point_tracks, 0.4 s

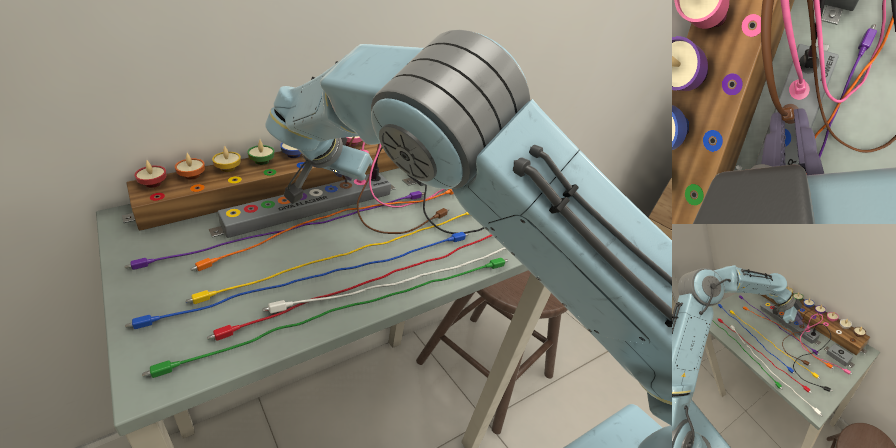R 10 -99 794, 34 30 89, 84 34 -43, 11. Base. Camera 1244, 2 -80 -60
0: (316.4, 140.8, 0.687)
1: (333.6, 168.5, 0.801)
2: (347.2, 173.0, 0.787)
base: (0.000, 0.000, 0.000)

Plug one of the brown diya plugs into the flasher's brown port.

0: (316.4, 150.3, 0.697)
1: (335.6, 177.2, 0.808)
2: (344.4, 180.2, 0.800)
